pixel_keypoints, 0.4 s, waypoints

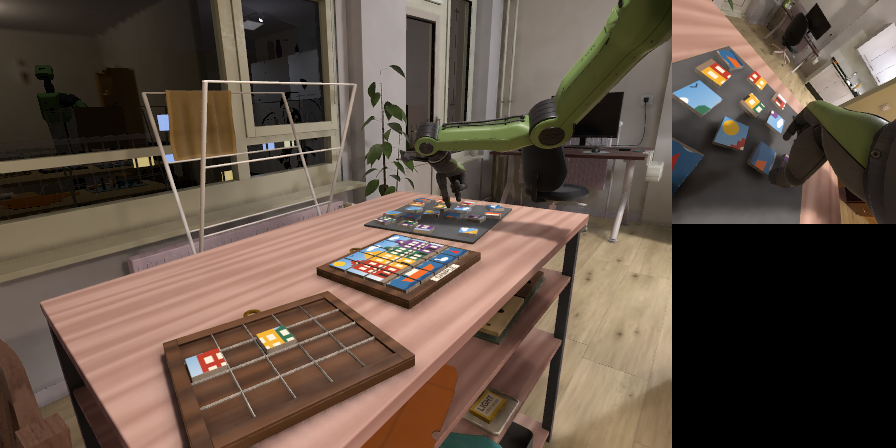R 350 -71 1123, 24 96 17, 65 -29 70, 34, tips 15 13 124, 15 80 125, 6 44 74, -10 40 66. Base. Camera 335, -5 -96 -29

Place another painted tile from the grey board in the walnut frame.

R608425516612486517617481511t500500500i500500500m500500500r500500500 B500500500
